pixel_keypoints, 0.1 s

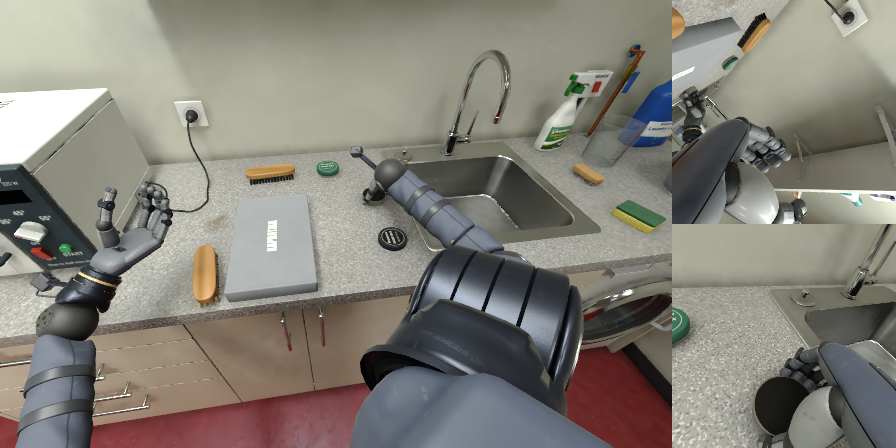R 112 -92 882, -30 48 83, 57 -60 56, 67, tips 15 6 124, 21 87 126, 4 88 125, -12 85 121, -28 85 110. L -358 -53 505, 19 -95 -26, -36 18 -91, 45, tips 15 -17 124, 21 -77 126, 4 -77 125, -12 -78 122, -28 -80 109. Camera 566, 0 -72 -69

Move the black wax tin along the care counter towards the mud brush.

R554416500529463506542444495t501521499i500492500m500495499r500500500l500500500 L295548500273456496314451505t500500500i500500500r500500500l500500500
